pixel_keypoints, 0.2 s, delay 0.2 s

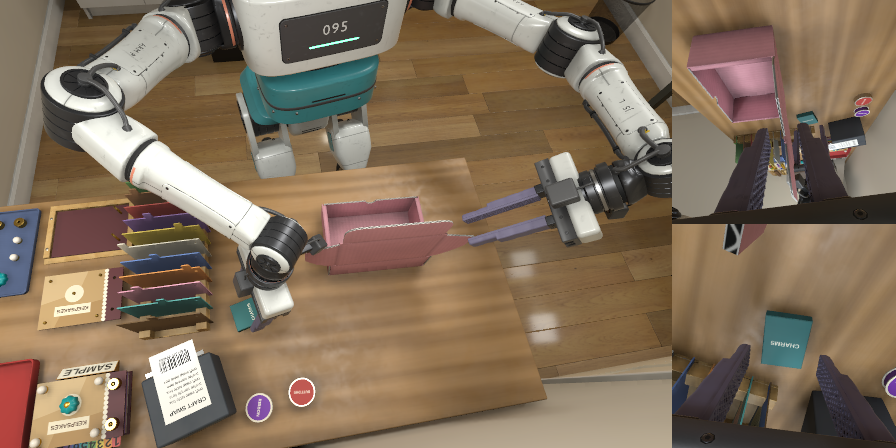R -161 154 724, -33 49 81, 39 85 -35, 72. L 232 9 643, -78 32 54, 12 92 -37, 30. Base. Camera 791, 6 -40 -91

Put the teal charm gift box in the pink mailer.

R423595550406596541420660544 L713469501 B500500500
